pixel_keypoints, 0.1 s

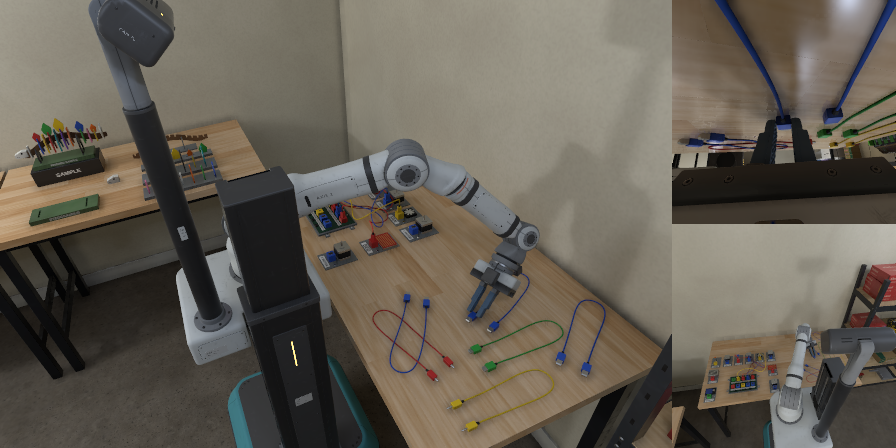R 363 223 1148, -48 87 7, 65 41 -64, 16. Base. Camera 910, -7 -80 -60

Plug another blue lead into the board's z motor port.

R662563495635621491642627500 B500500500
